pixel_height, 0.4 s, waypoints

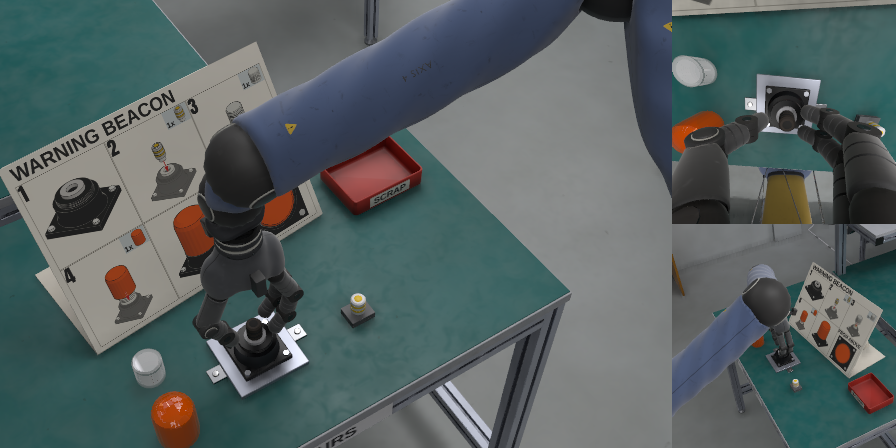R -123 1002 694, 0 100 0, 83 0 56, 40, tips 0 -32 176, 15 31 178, -15 30 178. Camera 1080, 0 75 66, 100 1 0

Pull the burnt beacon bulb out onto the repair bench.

R250324078500500500487t500508500i500494500m500493500
